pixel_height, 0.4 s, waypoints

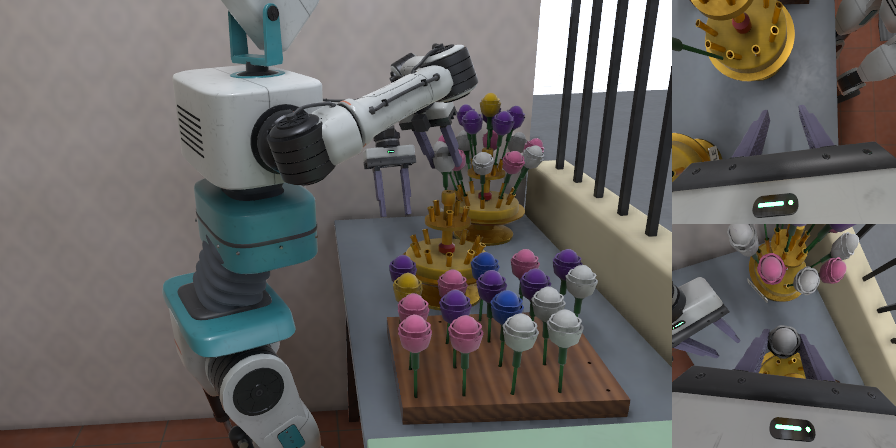R 253 420 1473, 39 88 26, 81 -20 -55, 53. L 136 562 1518, 8 91 -41, -98 1 -19, 54. Base. Camera 704, -1 36 93, 100 3 0

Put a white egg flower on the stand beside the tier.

R445164275497502505497 L395210142500499500500 B499500500
